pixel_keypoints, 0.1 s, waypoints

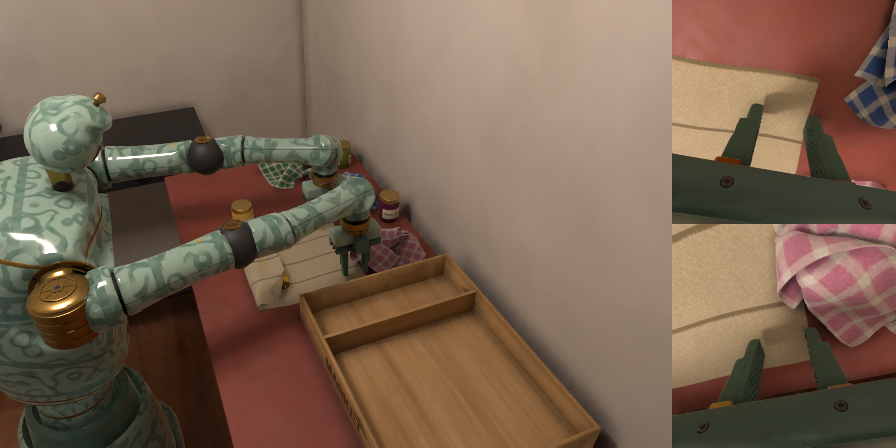R 45 105 1326, 1 81 59, 93 -22 28, 40. L -27 -11 1482, 1 80 59, 94 -21 27, 40. Base. Camera 906, -1 -80 -60

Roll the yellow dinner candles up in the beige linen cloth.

R518509504506572504529563504 L488440505499493504478500504 B500500500
